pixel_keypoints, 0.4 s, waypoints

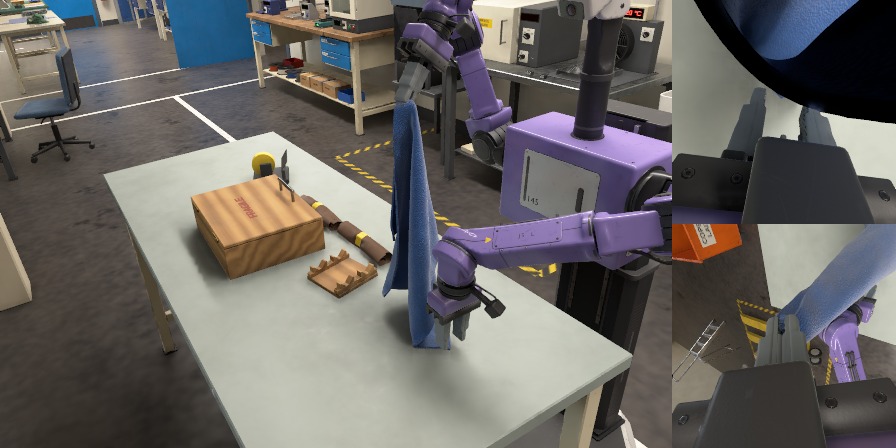R 128 -234 995, -39 92 6, 69 25 68, 4. L 227 224 1068, 4 83 55, 86 -31 41, 34. Base. Camera 1644, -8 -87 -48

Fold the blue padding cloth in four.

R593219501565307503571313499 L609596523615656521594672522 B500500500
